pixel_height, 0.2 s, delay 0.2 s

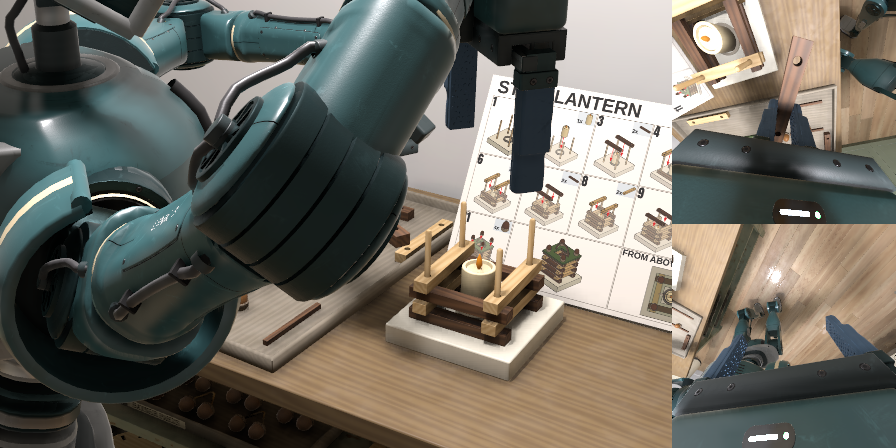R 106 293 728, 0 100 0, 26 0 -96, 110. L 38 604 1277, -1 100 0, -88 -1 -48, 19. Base. Camera 799, 0 44 90, 100 1 0

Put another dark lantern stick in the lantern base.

R491140506 L415214195501466500481 B500500500
